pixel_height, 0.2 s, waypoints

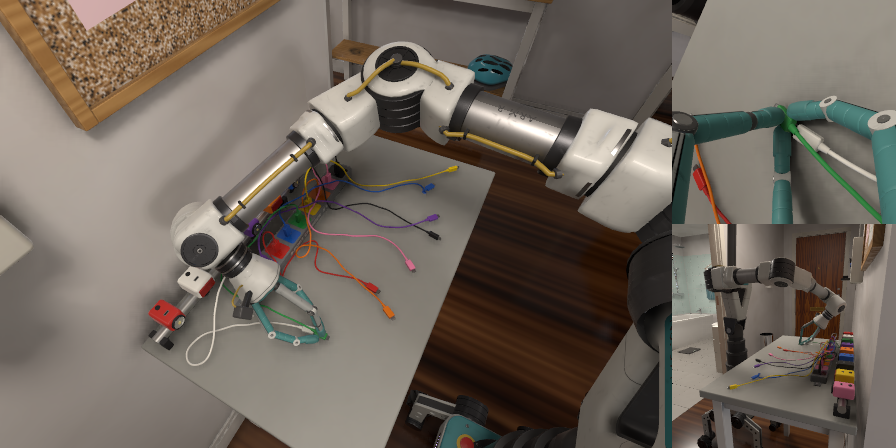R -61 667 268, 59 77 -27, -69 64 32, 6, tips 0 -6 198, 10 4 199, -10 4 198. Base. Camera 681, -3 79 62, 100 4 0

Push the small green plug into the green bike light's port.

R317331014500500500494t500507497i483494494m517495494 B500501500
